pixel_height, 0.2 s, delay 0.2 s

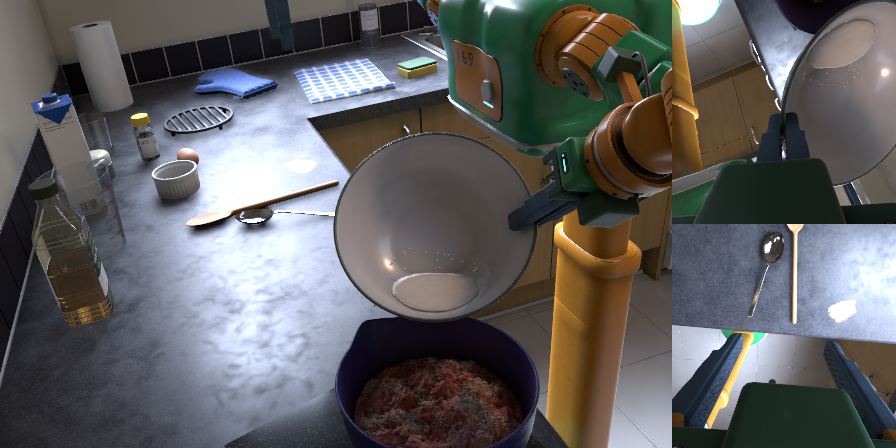R -117 236 1037, 0 100 0, -29 0 96, 80. L 150 325 536, -33 70 63, -94 -28 -18, 3. Camera 542, -6 50 86, 99 12 0

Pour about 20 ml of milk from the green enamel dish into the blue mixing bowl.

R280035306500500500500 L525219218508499500497
